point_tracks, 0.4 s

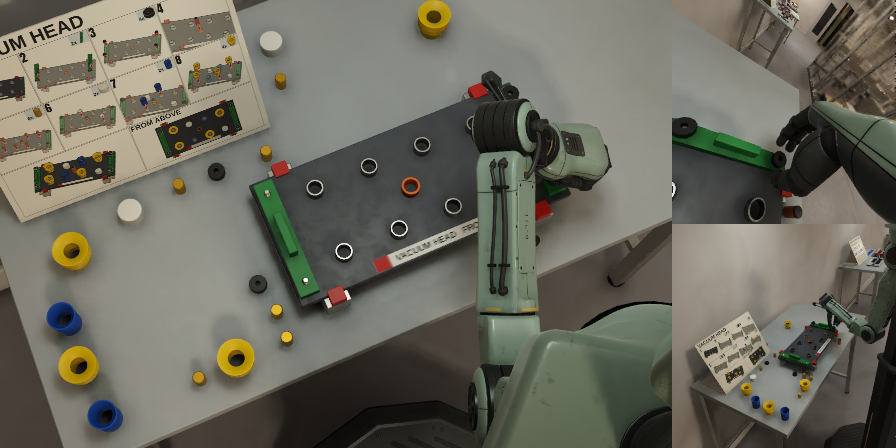R 330 -80 1417, -1 33 94, 99 -14 6, 40, tips 16 26 148, 31 85 150, 9 86 149, -13 49 73. Base. Camera 2245, 1 -33 -94
0: (575.0, 136.6, 1.304)
1: (535.6, 172.7, 1.415)
2: (574.7, 167.0, 1.419)
3: (0.016, 0.026, 0.148)
4: (0.031, 0.085, 0.150)
5: (0.009, 0.086, 0.149)
6: (-0.013, 0.049, 0.073)
base: (0.000, 0.000, 0.000)

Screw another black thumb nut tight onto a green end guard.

0: (548.9, 137.5, 1.267)
1: (511.3, 180.0, 1.376)
2: (550.1, 163.2, 1.385)
3: (0.019, 0.024, 0.148)
4: (0.030, 0.088, 0.150)
5: (0.008, 0.088, 0.149)
6: (-0.013, 0.048, 0.079)
